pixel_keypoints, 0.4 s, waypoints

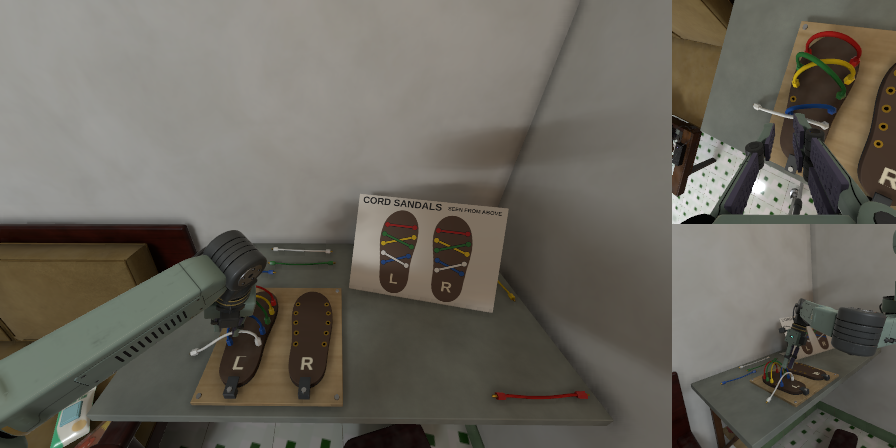R -236 218 542, -34 67 66, 91 7 40, 23. Base. Camera 608, 0 -84 -54

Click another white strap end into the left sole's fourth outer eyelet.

R375613492365659486385640507 B500500500
